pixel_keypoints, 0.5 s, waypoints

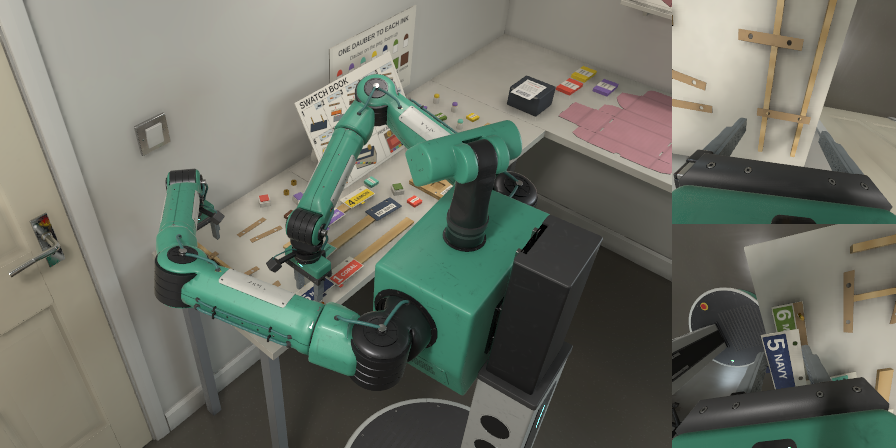R -65 161 1575, 1 74 67, -72 -46 52, 51. L -359 57 1687, 1 73 68, -68 51 -53, 106. Base. Camera 2055, 0 -74 -68

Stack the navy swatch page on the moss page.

R456552498468614498451594496 L355480500343550500381512500 B500500500
